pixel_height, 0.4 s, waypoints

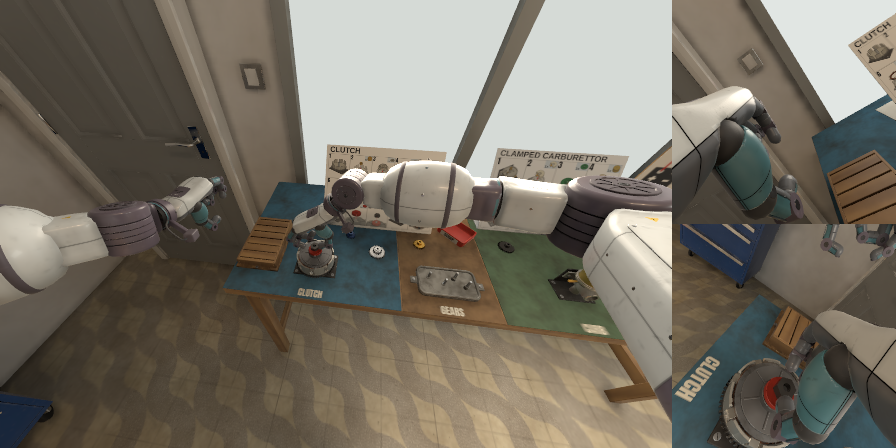R -76 559 439, 1 100 0, -99 1 12, 21, tips 20 28 135, 25 84 135, 9 54 93. L -334 433 485, 6 87 49, -10 49 -86, 31, tips 24 -22 135, 24 -94 137, 8 -55 93. Base. Head 6 46. Camera 649, 0 72 70, 100 0 0

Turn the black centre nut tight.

R319243090500500501498t504503498i500501500m500500500 L220207215500500500500t500500500i500500499m500500500 B499500501 E499500
